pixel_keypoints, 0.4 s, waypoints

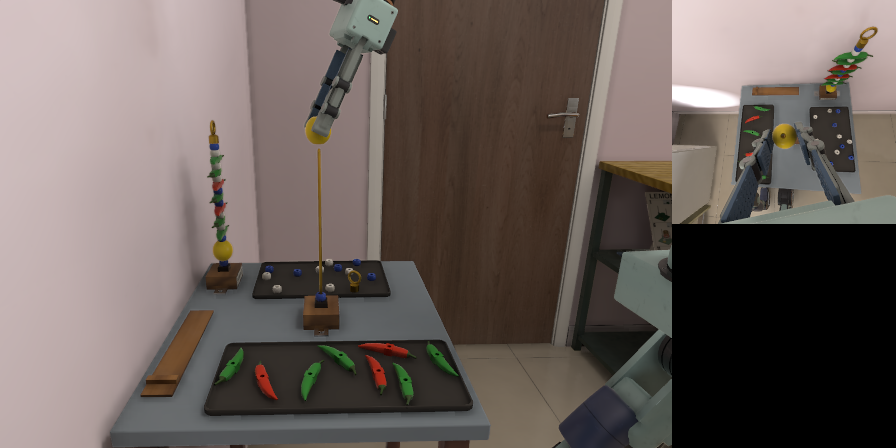R -24 -161 719, -41 90 16, -28 -29 91, 38. Camera 1170, 0 -95 -30

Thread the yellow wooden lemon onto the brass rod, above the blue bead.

R516243505489356511480351499
